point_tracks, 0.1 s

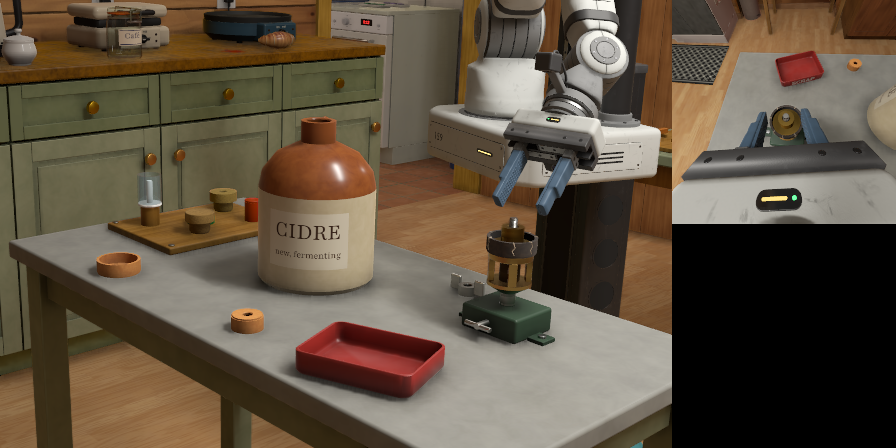R 225 -31 1205, -49 78 -39, -78 -19 59, 48. Camera 455, 3 -96 -27
0: (561.5, 123.7, 1.252)
1: (547.6, 202.8, 1.185)
2: (497.2, 192.8, 1.225)

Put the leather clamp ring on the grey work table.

0: (558.5, 130.6, 1.251)
1: (541.0, 209.5, 1.187)
2: (497.3, 200.5, 1.222)
